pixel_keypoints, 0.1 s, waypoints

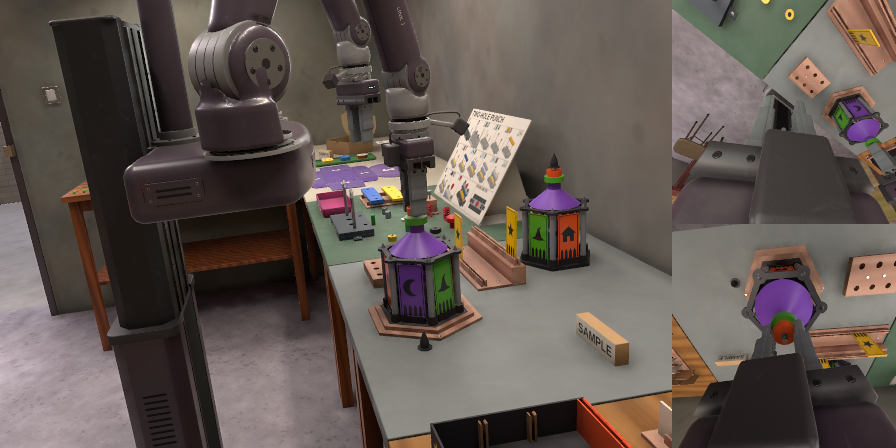R 139 -31 1031, 10 96 27, -22 -24 94, 27. L 58 -196 1318, 11 96 27, 62 15 -77, 26. Base. Camera 475, -11 -96 -27

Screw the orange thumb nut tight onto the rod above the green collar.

R573372500576478505579469495 L519287500531369500518368500 B500500500
